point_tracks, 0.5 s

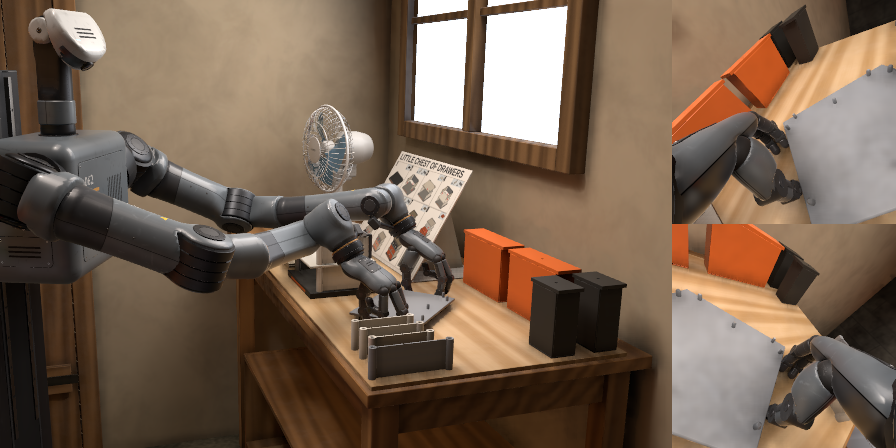R 89 190 1430, 4 96 27, 82 12 -56, 50, tips 17 13 124, 27 80 125, 6 80 124, -13 40 67. L 196 148 1623, -4 99 15, -93 -9 36, 50, tips 17 -13 124, 27 -80 124, 6 -81 125, -13 -40 67. Base. Camera 1262, 1 -98 -21
0: (379.0, 261.7, 1.398)
1: (365.2, 316.2, 1.450)
2: (395.7, 323.3, 1.410)
3: (0.017, 0.013, 0.124)
4: (0.027, 0.080, 0.125)
5: (0.006, 0.080, 0.124)
6: (-0.013, 0.040, 0.067)
10: (425.8, 236.5, 1.605)
11: (407.6, 287.6, 1.636)
12: (438.3, 291.5, 1.611)
13: (0.017, -0.013, 0.124)
14: (0.027, -0.080, 0.124)
15: (0.006, -0.081, 0.125)
16: (-0.013, -0.040, 0.067)
base: (0.000, 0.000, 0.000)

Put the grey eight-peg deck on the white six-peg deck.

0: (380.4, 261.1, 1.404)
1: (366.7, 315.5, 1.456)
2: (397.1, 322.5, 1.416)
10: (425.1, 237.3, 1.601)
11: (406.6, 288.6, 1.631)
12: (437.4, 292.5, 1.605)
14: (0.027, -0.080, 0.125)
15: (0.006, -0.080, 0.125)
